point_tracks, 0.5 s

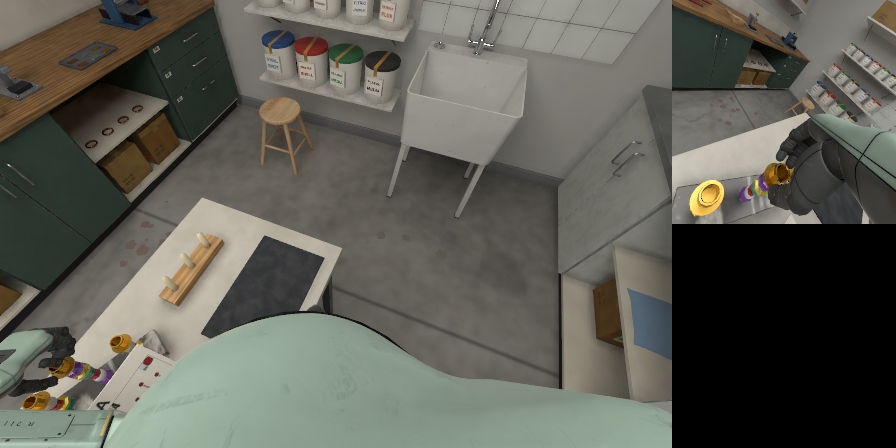R -583 294 618, 0 56 83, -8 -82 56, 36, tips 19 28 149, 31 83 150, 8 83 149, -13 48 78. Base. Camera 878, 0 -56 -83
0: (0.4, 352.8, 0.519)
1: (48.0, 379.7, 0.602)
2: (60.0, 350.2, 0.634)
3: (0.019, 0.028, 0.149)
4: (0.031, 0.083, 0.150)
5: (0.008, 0.083, 0.149)
6: (-0.013, 0.048, 0.078)
base: (0.000, 0.000, 0.000)

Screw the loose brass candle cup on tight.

0: (1.1, 352.8, 0.519)
1: (60.2, 374.5, 0.608)
2: (48.7, 355.2, 0.629)
5: (0.008, 0.082, 0.149)
6: (-0.014, 0.048, 0.079)
